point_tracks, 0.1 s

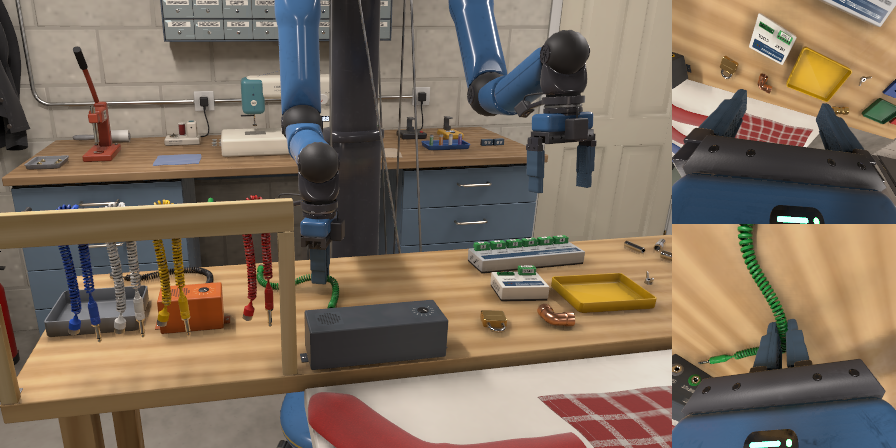R -30 100 1108, 1 96 30, 23 -29 93, 13. L 400 -73 1014, 5 98 21, 94 -11 31, 94. Base. Camera 498, 0 -94 -34
0: (318.4, 215.4, 1.072)
1: (317.3, 277.6, 1.092)
2: (321.6, 271.4, 1.123)
10: (561.6, 113.6, 0.989)
11: (584.9, 179.1, 1.032)
12: (532.5, 184.9, 0.997)
base: (0.000, 0.000, 0.000)

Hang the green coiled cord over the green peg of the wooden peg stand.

0: (316.5, 192.6, 1.070)
1: (317.0, 255.7, 1.083)
2: (319.4, 253.2, 1.103)
10: (561.4, 113.3, 0.990)
11: (584.8, 178.8, 1.033)
12: (532.4, 184.5, 0.997)
